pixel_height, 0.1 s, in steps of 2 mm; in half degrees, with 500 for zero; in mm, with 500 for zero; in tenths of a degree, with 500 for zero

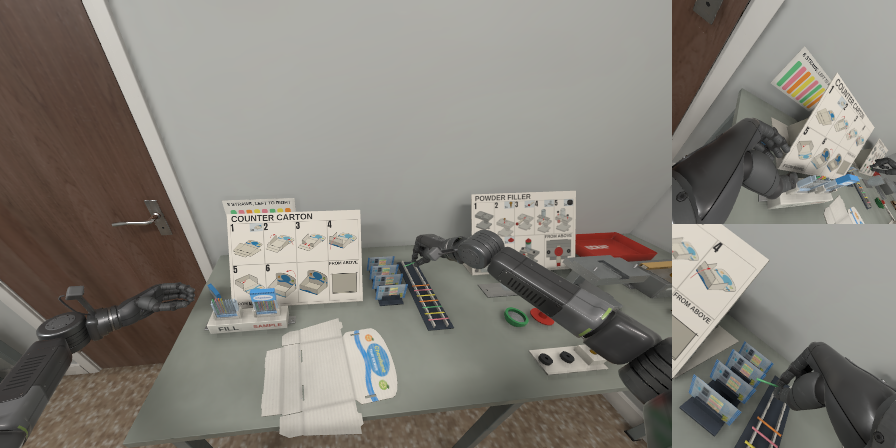R 254 480 532, -17 96 22, -25 -26 93, 0, tips 15 39 125, 16 52 126, 7 44 69, -10 41 61, -21 40 55. L -413 507 409, 98 18 11, 13 -14 -98, 30, tips 15 -24 125, 21 -69 126, 4 -69 125, -12 -70 122, -27 -72 109. Base. Camera 1438, 0 54 84, 100 0 0

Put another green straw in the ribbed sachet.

R404257495514487494500t501508498i501494498m500500501r500499501l500500500 L185297466500500500499t500500500i500501500m500500500r500500500l500501500 B500500500
